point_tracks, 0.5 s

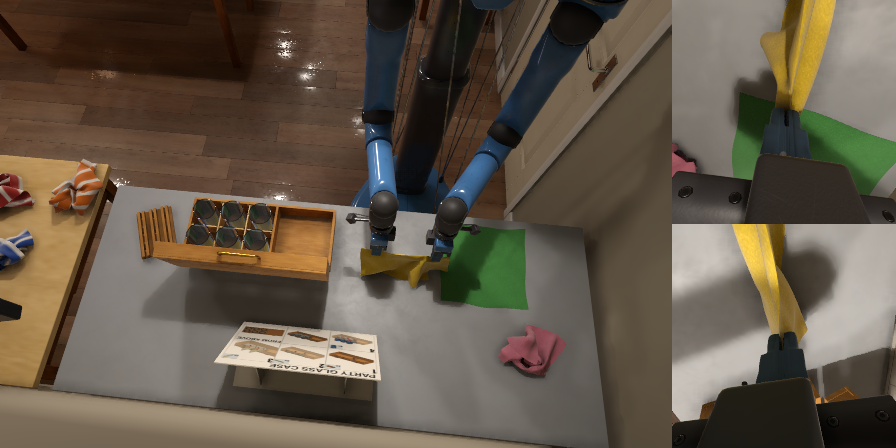R 126 82 1389, -2 60 80, -10 80 -60, 2. L 308 100 1379, -2 60 80, 10 -79 60, 2. Base. Camera 2255, 0 -39 -92
0: (379.3, 226.6, 1.293)
1: (375.6, 246.6, 1.395)
2: (375.3, 252.5, 1.382)
10: (443.4, 232.7, 1.283)
11: (434.8, 252.5, 1.386)
12: (435.1, 258.5, 1.373)
base: (0.000, 0.000, 0.000)

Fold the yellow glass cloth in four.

0: (380.6, 216.3, 1.326)
1: (376.8, 239.0, 1.424)
2: (376.6, 244.1, 1.410)
10: (443.2, 222.0, 1.318)
11: (434.9, 244.7, 1.414)
12: (435.2, 249.7, 1.401)
